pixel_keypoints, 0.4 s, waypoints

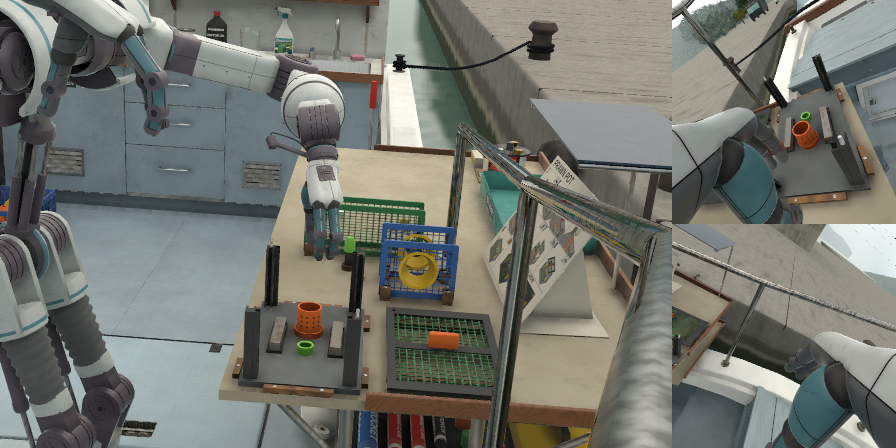R -279 -136 1058, -6 94 33, 97 14 -22, 119, tips 21 -14 152, 30 130 154, 6 130 155. L -38 40 1804, -8 95 31, -31 -32 90, 60, tips 21 -18 153, 30 -98 155, 6 -98 155. Base. Camera 1659, 6 -94 -33

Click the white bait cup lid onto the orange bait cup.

R264175500215319500320338500 L492389578484459578491477577t500500500i500500500m500500500 B500500500
